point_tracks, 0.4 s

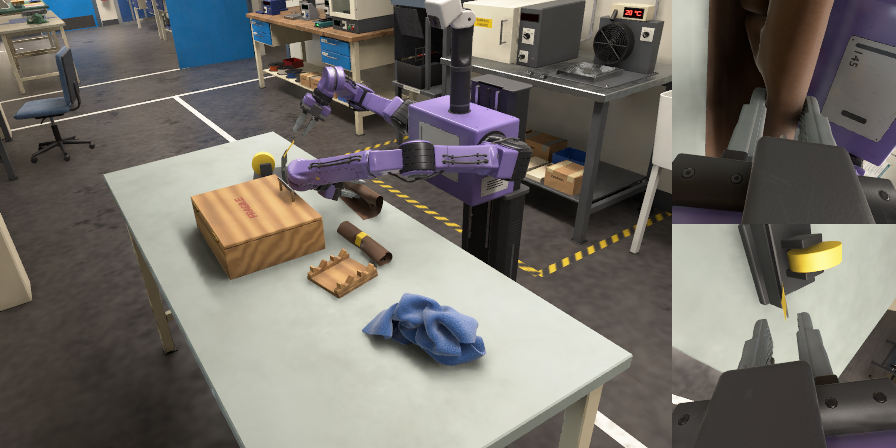R -122 -321 1850, -55 76 35, -83 -45 -33, 26. L 67 -110 1654, 80 14 59, 34 -91 -24, 33. Base. Camera 1644, -8 -87 -48
0: (318.1, 100.5, 1.807)
1: (305.1, 133.1, 1.857)
2: (293.7, 126.4, 1.842)
10: (325.3, 179.8, 1.584)
11: (359.7, 179.2, 1.648)
12: (353.6, 195.3, 1.661)
base: (0.000, 0.000, 0.000)

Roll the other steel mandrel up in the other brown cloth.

0: (318.3, 100.3, 1.807)
1: (305.3, 133.0, 1.857)
2: (294.0, 126.3, 1.842)
10: (331.9, 176.9, 1.592)
11: (364.0, 181.5, 1.660)
12: (361.8, 187.5, 1.665)
